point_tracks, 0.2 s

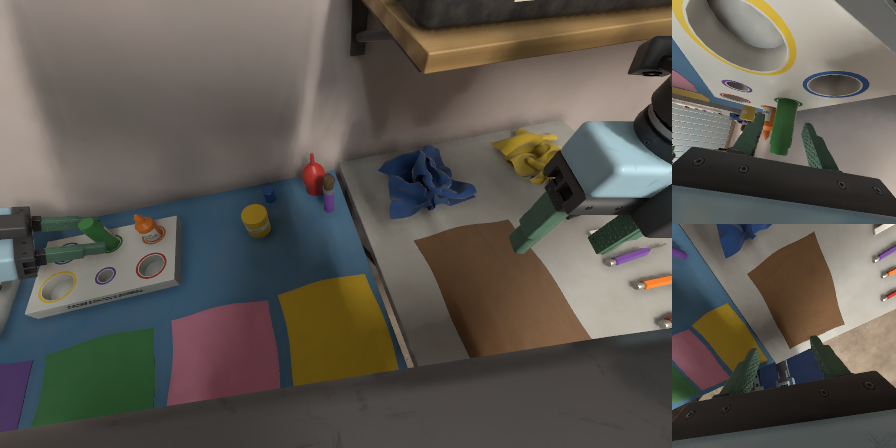R 222 15 285, 0 55 84, 100 1 0, 70. L -423 19 511, 71 -9 70, -55 -70 46, 52. Base. Head -8 56. Camera 477, 0 -56 -83
0: (687.0, 142.9, 0.185)
1: (516.3, 238.1, 0.286)
2: (609.2, 238.9, 0.285)
10: (-13.4, 243.8, 0.427)
11: (89.3, 219.8, 0.528)
12: (96.2, 249.4, 0.494)
base: (0.000, 0.000, 0.000)
head: (-0.139, 0.976)

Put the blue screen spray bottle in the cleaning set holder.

0: (687.1, 142.9, 0.185)
1: (516.4, 238.1, 0.285)
2: (609.3, 239.0, 0.285)
10: (-33.1, 244.3, 0.414)
11: (76.1, 219.5, 0.515)
12: (82.3, 250.0, 0.481)
head: (-0.140, 0.975)
